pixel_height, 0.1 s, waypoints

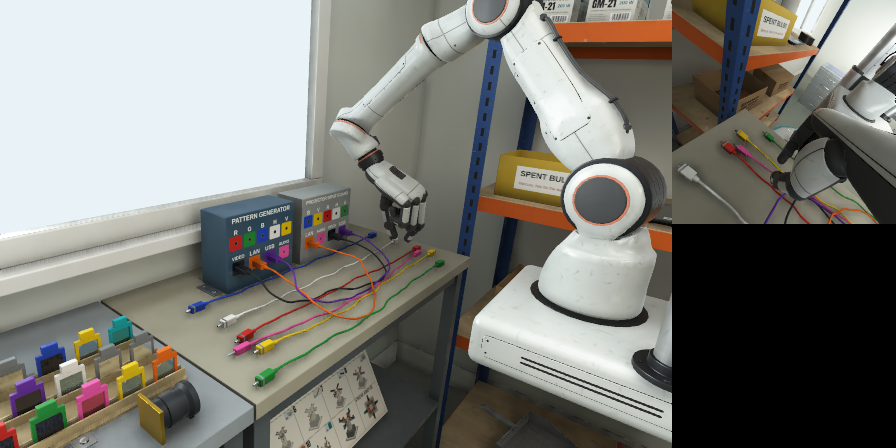R 187 347 1056, 6 99 13, 90 0 -45, 6, tips 22 45 177, 23 83 179, 9 62 106, -14 57 94, -31 55 84. Base. Camera 427, 2 30 95, 100 -6 0

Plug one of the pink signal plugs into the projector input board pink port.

R411235067501513499494t500506500i500498500m500499500r499500500l501500500 B500499500
